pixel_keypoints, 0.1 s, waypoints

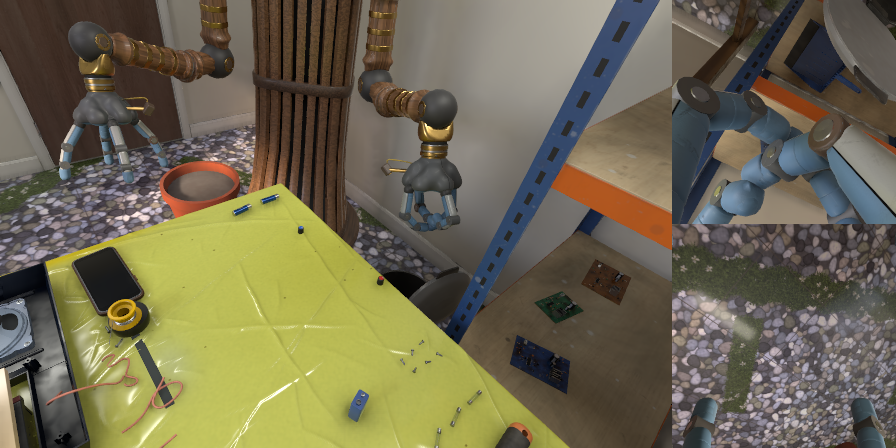R -553 -145 910, -2 92 39, -76 23 -60, 195, tips 0 -110 179, 109 0 179, 0 109 179, -109 0 179. L 220 19 865, 0 95 32, -33 -30 89, 0, tips 0 -27 139, 8 0 158, 0 -34 124, -8 0 158. Camera 1331, 10 -76 -65

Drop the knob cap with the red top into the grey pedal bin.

R272340499327405500231423499 L584427416577505421581509419t500493482i501500505m500500508r500500505
